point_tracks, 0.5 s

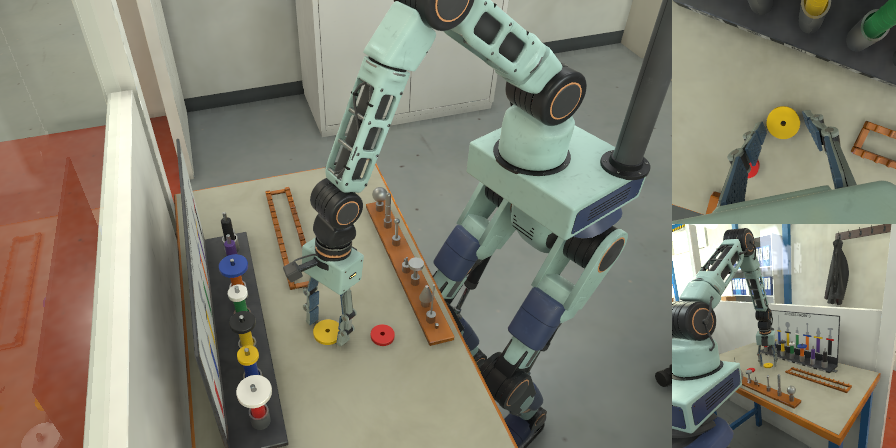R -16 191 1165, -6 80 59, -75 -43 51, 67. Base. Camera 946, -4 -74 -67
0: (330.2, 275.6, 1.094)
1: (344.0, 334.9, 1.143)
2: (310.2, 311.7, 1.187)
base: (0.000, 0.000, 0.000)

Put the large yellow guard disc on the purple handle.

0: (330.3, 275.7, 1.094)
1: (340.6, 332.6, 1.147)
2: (313.5, 313.9, 1.183)
